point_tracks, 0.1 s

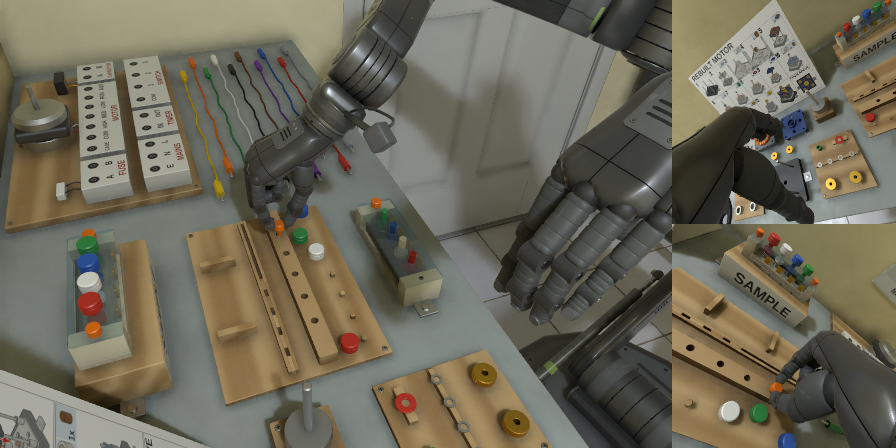R -76 -6 699, -9 75 65, -95 13 -28, 3, tips 15 33 125, 16 57 126, 6 44 68, -10 40 61, -21 39 55. L 173 22 392, -2 74 67, 86 -33 39, 96, tips 15 12 123, 21 -106 124, 4 -106 125, -13 -107 122, -28 -104 102. Camera 517, 2 -74 -67
0: (278.5, 139.8, 0.621)
1: (285.1, 217.2, 0.703)
2: (268.1, 219.4, 0.696)
3: (0.015, 0.033, 0.125)
4: (0.016, 0.057, 0.126)
5: (0.006, 0.044, 0.068)
6: (-0.010, 0.040, 0.061)
7: (-0.021, 0.039, 0.055)
10: (635.7, 107.8, 0.312)
11: (622.7, 226.2, 0.415)
12: (513.1, 282.4, 0.370)
13: (0.015, 0.012, 0.123)
14: (0.021, -0.106, 0.124)
15: (0.004, -0.106, 0.125)
16: (-0.013, -0.107, 0.122)
17: (-0.028, -0.104, 0.102)

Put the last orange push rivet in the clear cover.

0: (290.1, 136.0, 0.610)
1: (294.6, 215.2, 0.691)
2: (279.4, 217.2, 0.686)
3: (0.016, 0.041, 0.122)
4: (0.017, 0.049, 0.124)
5: (0.006, 0.044, 0.066)
6: (-0.010, 0.040, 0.058)
7: (-0.021, 0.040, 0.053)
10: (635.7, 108.1, 0.312)
11: (622.9, 226.3, 0.415)
12: (513.3, 282.7, 0.370)
